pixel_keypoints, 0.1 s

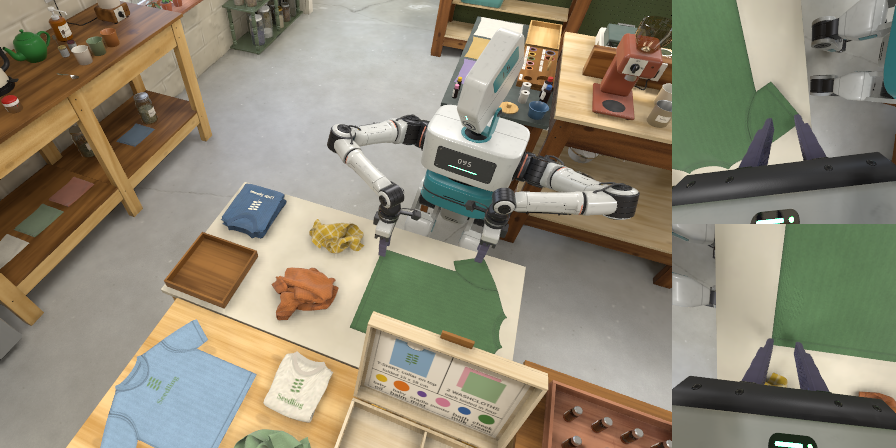R 168 82 1467, 0 64 77, -38 71 -59, 38. L 485 100 1420, 0 64 77, 38 -71 60, 38. Base. Camera 2018, 0 -64 -76

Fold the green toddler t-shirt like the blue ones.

R550502501 L652510502644534502641553502 B500500500
